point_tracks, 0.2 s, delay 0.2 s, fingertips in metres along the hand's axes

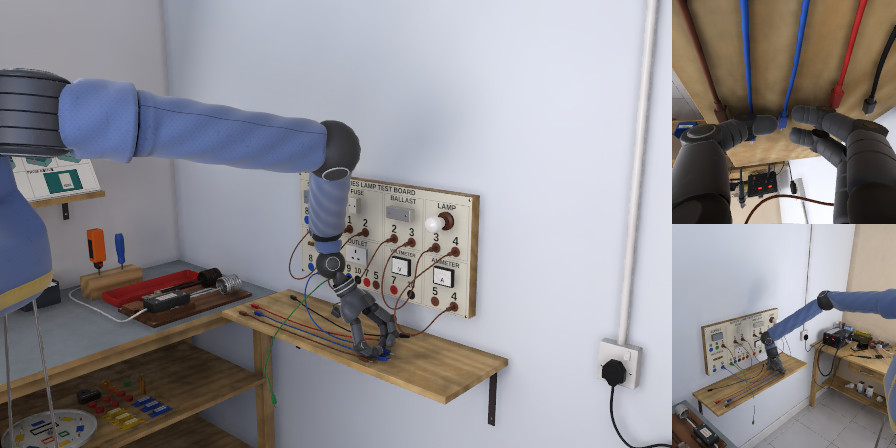R 125 326 1807, 53 85 4, 57 -38 73, 14, tips 0 -19 158, 15 18 160, -15 18 160. Base. Camera 1577, -1 -97 -24
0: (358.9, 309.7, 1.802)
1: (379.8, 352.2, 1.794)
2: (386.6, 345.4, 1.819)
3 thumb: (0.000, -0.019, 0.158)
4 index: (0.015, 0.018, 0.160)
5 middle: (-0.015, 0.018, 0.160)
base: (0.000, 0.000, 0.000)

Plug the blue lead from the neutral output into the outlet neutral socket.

0: (358.6, 310.6, 1.803)
1: (380.9, 351.7, 1.800)
2: (384.9, 347.6, 1.815)
3 thumb: (0.000, -0.012, 0.159)
4 index: (0.015, 0.011, 0.160)
5 middle: (-0.015, 0.009, 0.160)
